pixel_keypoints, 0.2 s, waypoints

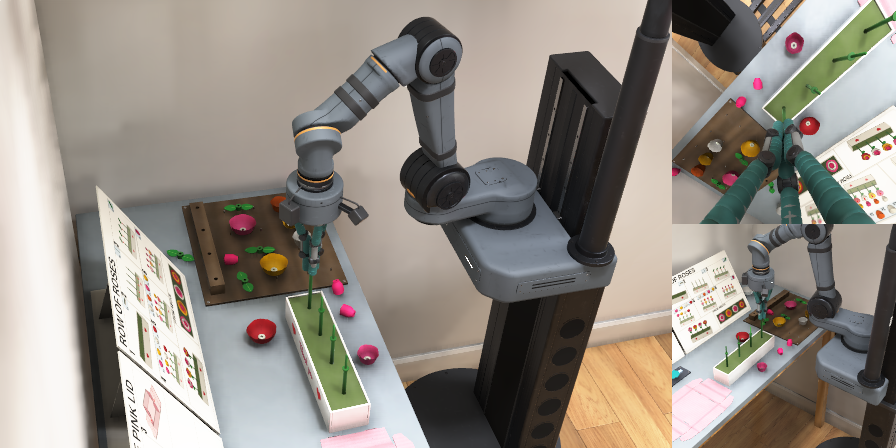R -46 79 1755, -5 77 64, 26 63 -73, 2. Base. Camera 1332, 5 -77 -63

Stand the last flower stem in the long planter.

R477493504473563503476572505 B500499500
